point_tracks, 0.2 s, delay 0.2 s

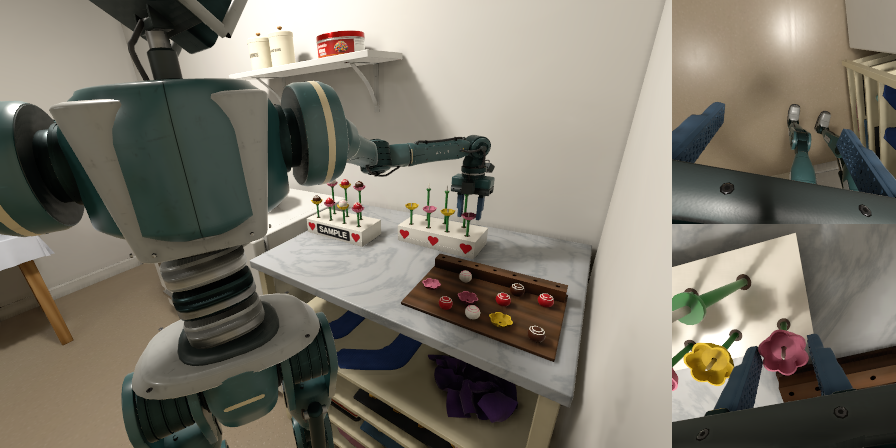R 417 -30 972, 7 92 38, 76 20 -62, 45. L -679 -28 831, 8 92 38, 92 -21 33, 110. Base. Camera 508, -8 -92 -38
0: (472.0, 175.7, 0.926)
1: (457.8, 211.5, 0.992)
2: (479.1, 215.2, 0.952)
10: (63.1, 168.3, 0.786)
11: (109.5, 207.9, 0.853)
12: (51.8, 217.6, 0.810)
base: (0.000, 0.000, 0.000)

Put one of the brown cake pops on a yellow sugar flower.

0: (472.0, 175.8, 0.927)
1: (455.5, 211.1, 0.997)
2: (481.7, 215.7, 0.947)
10: (63.2, 168.4, 0.786)
11: (109.6, 208.0, 0.853)
12: (51.9, 217.7, 0.810)
